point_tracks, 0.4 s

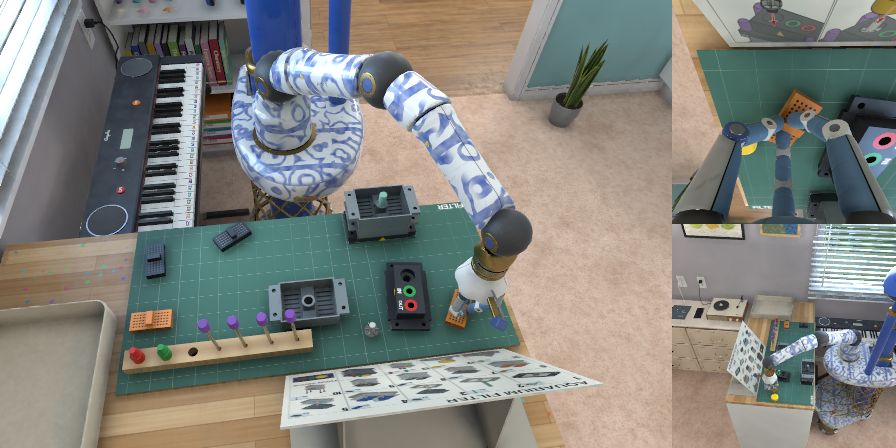R 258 161 923, -1 59 81, -92 -32 22, 6, tips 0 -8 146, 12 6 146, -10 4 146. Base. Camera 873, 2 -59 -81
0: (482.5, 274.4, 0.826)
1: (472.6, 307.2, 0.920)
2: (459.6, 302.5, 0.925)
3: (0.000, -0.008, 0.146)
4: (0.012, 0.006, 0.146)
5: (-0.010, 0.004, 0.146)
base: (0.000, 0.000, 0.000)

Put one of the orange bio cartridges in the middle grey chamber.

0: (482.9, 243.0, 0.787)
1: (471.0, 279.8, 0.882)
2: (460.4, 276.6, 0.886)
3: (0.000, 0.005, 0.138)
4: (-0.007, -0.004, 0.133)
5: (0.010, -0.005, 0.133)
